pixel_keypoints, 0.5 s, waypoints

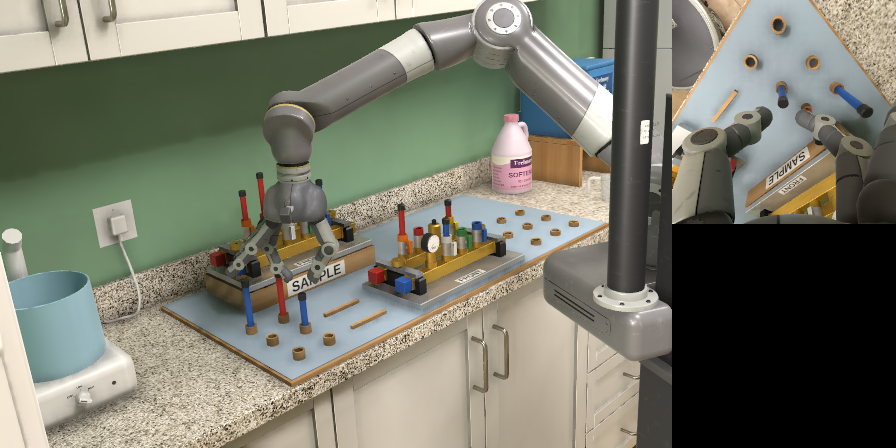R -67 86 1313, 4 95 32, -98 -1 18, 26, tips 0 -26 176, 30 121 160, 0 24 178, -30 124 157. Camera 1502, -9 -95 -31

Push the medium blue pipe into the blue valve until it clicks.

R461507508478599508451597508t500500500i500504496m500500500r500500500
